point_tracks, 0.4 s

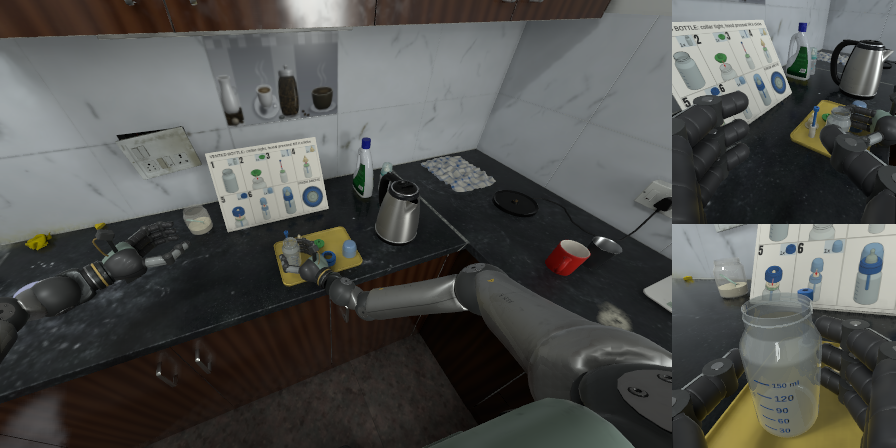R -144 92 833, -70 -41 58, 71 -47 53, 52, tips 0 -37 145, 23 32 146, 0 33 147, -23 33 146. L -413 38 649, 62 -45 64, 78 43 -45, 55, tips 0 38 145, 23 -35 147, 0 -35 147, -23 -35 147. Base. Head -17 42. Camera 692, 0 -74 -67
0: (315.2, 269.6, 0.763)
1: (282.4, 256.7, 0.814)
2: (300.0, 245.2, 0.852)
3: (0.000, -0.037, 0.145)
4: (0.023, 0.032, 0.146)
5: (0.000, 0.033, 0.147)
6: (-0.023, 0.033, 0.146)
10: (120.9, 263.7, 0.573)
11: (182.4, 244.8, 0.632)
12: (168.1, 231.3, 0.666)
13: (0.000, 0.038, 0.145)
14: (0.023, -0.035, 0.147)
15: (0.000, -0.035, 0.147)
16: (-0.023, -0.035, 0.147)
base: (0.000, 0.000, 0.000)
head: (-0.295, 0.734)

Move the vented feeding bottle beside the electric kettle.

0: (315.2, 269.6, 0.763)
1: (284.3, 255.5, 0.817)
2: (298.2, 246.4, 0.848)
3: (0.000, -0.027, 0.143)
4: (0.023, 0.027, 0.146)
5: (0.000, 0.028, 0.146)
6: (-0.023, 0.028, 0.146)
10: (130.6, 257.5, 0.578)
11: (191.0, 240.3, 0.633)
12: (177.6, 226.6, 0.669)
14: (0.023, -0.036, 0.147)
15: (0.000, -0.036, 0.147)
16: (-0.023, -0.036, 0.147)
head: (-0.293, 0.733)
